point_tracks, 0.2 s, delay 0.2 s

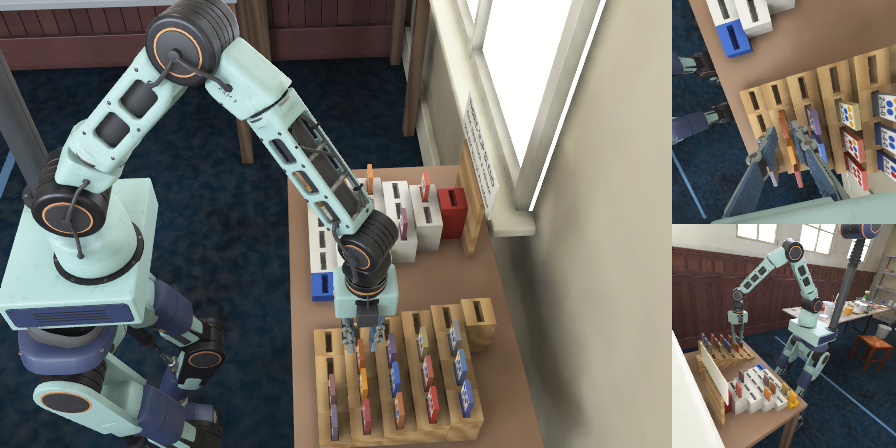R 44 199 1173, 0 63 78, 100 -5 4, 26. Base. Camera 1153, 0 -63 -78
0: (363.3, 301.4, 1.080)
1: (347.6, 339.9, 1.172)
2: (374.3, 338.5, 1.174)
base: (0.000, 0.000, 0.000)

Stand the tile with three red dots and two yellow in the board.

0: (362.8, 310.9, 1.102)
1: (347.4, 348.0, 1.194)
2: (373.7, 346.6, 1.196)
